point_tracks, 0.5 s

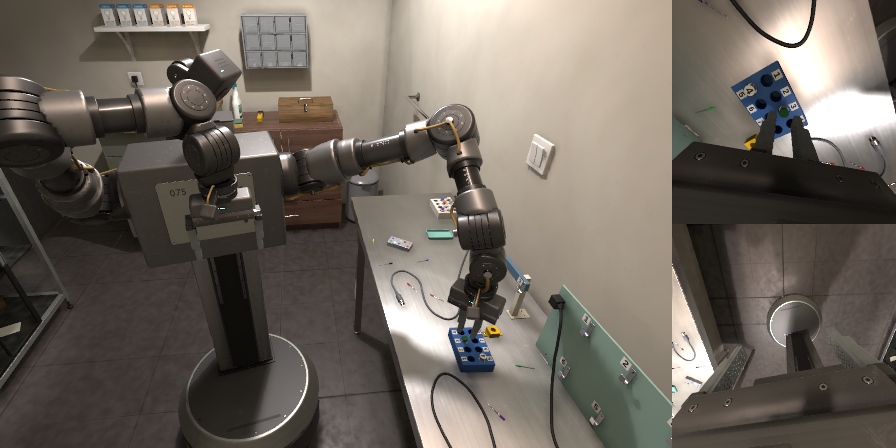R -216 48 751, -1 84 54, -95 16 -26, 110. L 314 253 881, -1 84 54, -77 -35 53, 21. Base. Camera 757, 1 -84 -55
0: (219.3, 194.7, 0.686)
1: (261.1, 241.1, 0.768)
2: (195.5, 252.3, 0.734)
10: (477.4, 291.5, 0.817)
11: (458.3, 324.4, 0.892)
12: (475.0, 333.1, 0.870)
base: (0.000, 0.000, 0.000)

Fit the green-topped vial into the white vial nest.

0: (219.2, 194.6, 0.686)
1: (261.1, 241.0, 0.768)
2: (195.5, 252.3, 0.734)
10: (475.6, 298.5, 0.829)
11: (457.0, 330.4, 0.905)
12: (473.4, 339.1, 0.883)
